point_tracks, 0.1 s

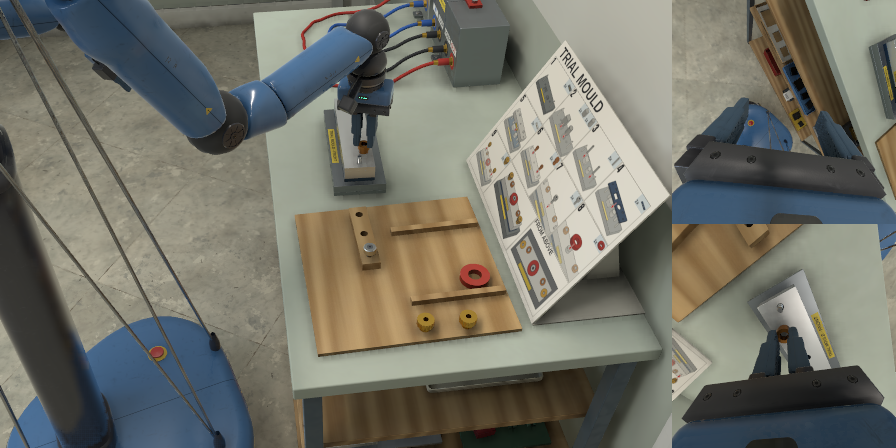R 53 -163 1433, 0 72 69, -98 -14 15, 15. L -378 -276 1504, 42 44 79, 83 18 -53, 94. Base. Camera 968, 0 -72 -69
0: (364.9, 83.0, 1.349)
1: (372.4, 138.1, 1.430)
2: (354.0, 135.7, 1.435)
10: (104.8, 46.0, 1.408)
11: (164.9, 86.4, 1.473)
12: (125.1, 81.7, 1.534)
base: (0.000, 0.000, 0.000)

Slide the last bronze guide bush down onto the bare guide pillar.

0: (364.8, 83.1, 1.349)
1: (372.3, 138.2, 1.430)
2: (353.9, 135.8, 1.435)
10: (104.7, 45.9, 1.408)
11: (164.8, 86.4, 1.473)
12: (125.0, 81.6, 1.534)
